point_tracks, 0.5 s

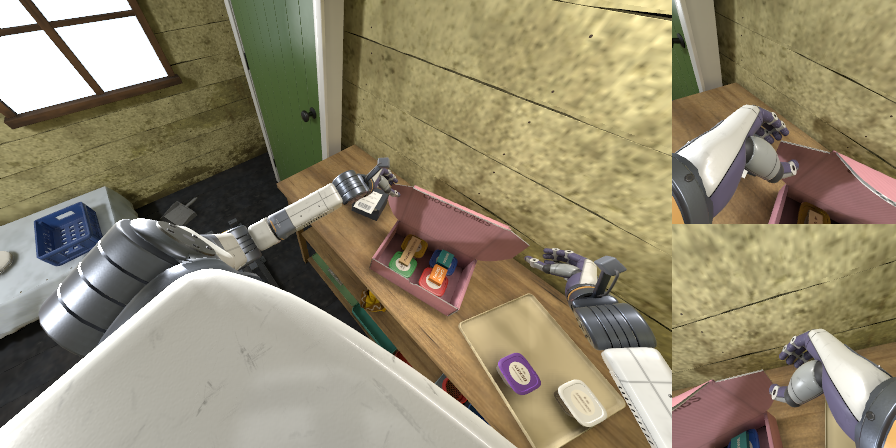R 526 84 576, -21 -27 94, 96 -24 15, 42, tips 15 18 124, 21 75 125, 4 76 125, -12 76 121, -28 78 109. L 192 -120 732, 79 33 52, 4 81 -58, 42, tips 15 -19 124, 21 -75 126, 4 -75 125, -12 -76 122, -27 -78 109. Base. Head 36 54. Camera 753, 0 -58 -81
0: (601.5, 279.1, 0.463)
1: (529.4, 258.8, 0.572)
2: (549.4, 252.5, 0.581)
3: (0.015, 0.018, 0.124)
4: (0.021, 0.075, 0.125)
5: (0.004, 0.076, 0.125)
6: (-0.012, 0.076, 0.121)
7: (-0.028, 0.078, 0.109)
10: (367.8, 169.6, 0.670)
11: (395.7, 193.4, 0.714)
12: (392.0, 179.8, 0.751)
13: (0.015, -0.019, 0.124)
14: (0.021, -0.075, 0.126)
15: (0.004, -0.075, 0.125)
16: (-0.012, -0.076, 0.122)
17: (-0.027, -0.078, 0.109)
base: (0.000, 0.000, 0.000)
head: (0.620, 0.951)

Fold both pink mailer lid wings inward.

0: (572.9, 262.8, 0.491)
1: (509.1, 246.7, 0.599)
2: (528.2, 240.9, 0.609)
3: (0.015, 0.019, 0.124)
4: (0.021, 0.076, 0.125)
6: (-0.012, 0.076, 0.122)
10: (370.5, 170.9, 0.667)
11: (398.5, 194.7, 0.711)
12: (394.6, 181.0, 0.747)
13: (0.015, -0.018, 0.124)
14: (0.021, -0.076, 0.126)
15: (0.004, -0.076, 0.125)
